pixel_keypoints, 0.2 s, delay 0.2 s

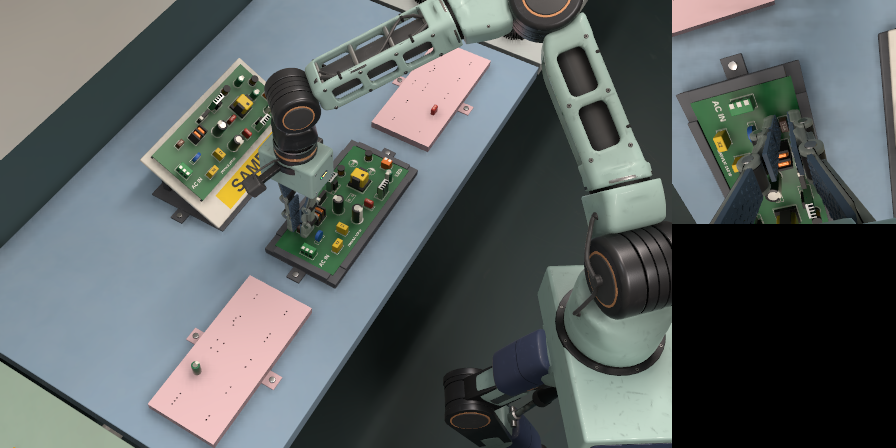R -58 -3 1383, 0 58 81, -85 -42 31, 12. Base. Camera 1158, 0 -59 -81

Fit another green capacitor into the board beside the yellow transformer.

R455421478465498480450486479 B500500500
